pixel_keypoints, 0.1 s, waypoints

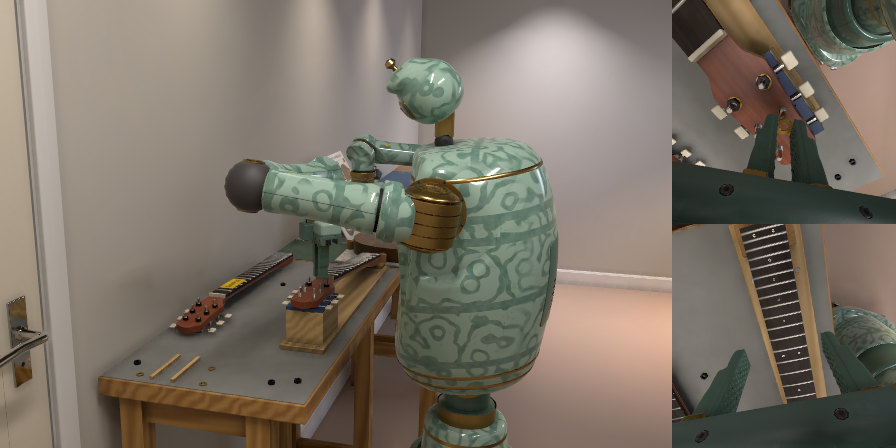R 73 3 2013, 0 98 22, 96 6 -26, 70. L -34 105 1580, -1 98 22, 43 20 -88, 14. Base. Camera 606, 1 -98 -22

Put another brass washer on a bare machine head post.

R526437501510499500541502500 L484507504486588508483585500 B500500500
